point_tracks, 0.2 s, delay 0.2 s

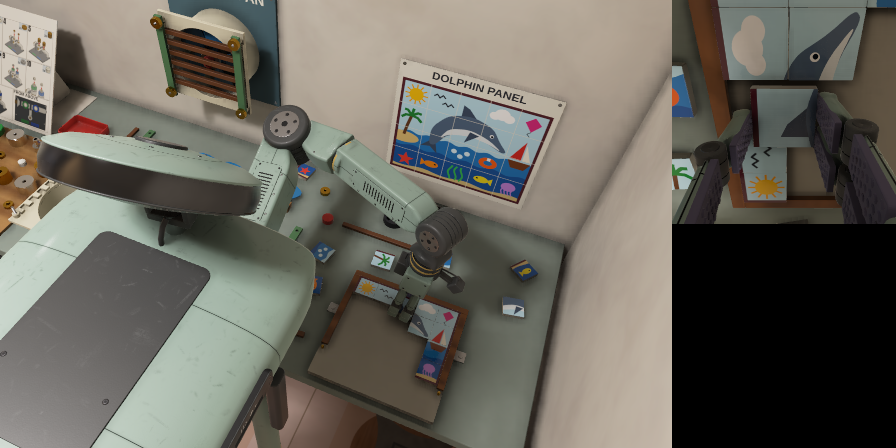R 141 161 1181, -17 60 78, -39 69 -61, 44. Base. Camera 1040, 4 -65 -76
0: (419.8, 269.7, 1.087)
1: (408.0, 289.0, 1.200)
2: (398.1, 312.9, 1.161)
base: (0.000, 0.000, 0.000)

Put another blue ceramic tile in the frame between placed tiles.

0: (413.6, 271.3, 1.097)
1: (407.1, 293.1, 1.207)
2: (398.2, 314.9, 1.171)
